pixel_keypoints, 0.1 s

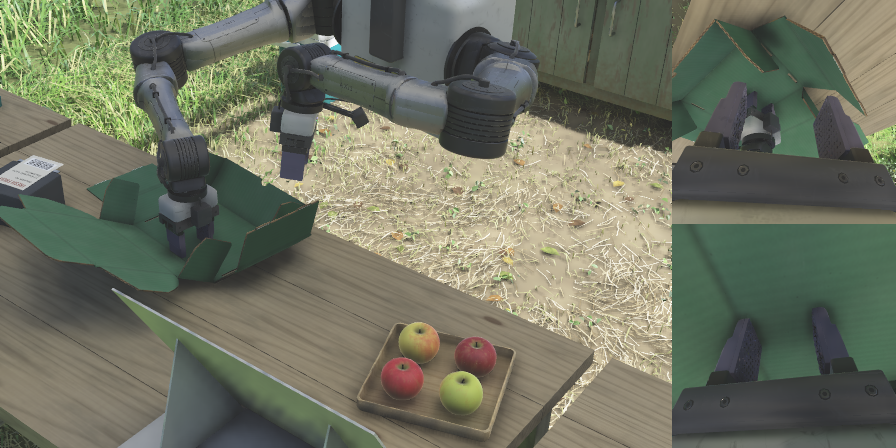R -263 32 1870, -1 84 54, 73 -36 58, 50. L -70 -103 1749, -13 89 44, -9 44 -90, 64. Base. Camera 1846, 1 -84 -54

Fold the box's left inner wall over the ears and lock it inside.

R352440500342535501371516499 L469311495459425495462396495
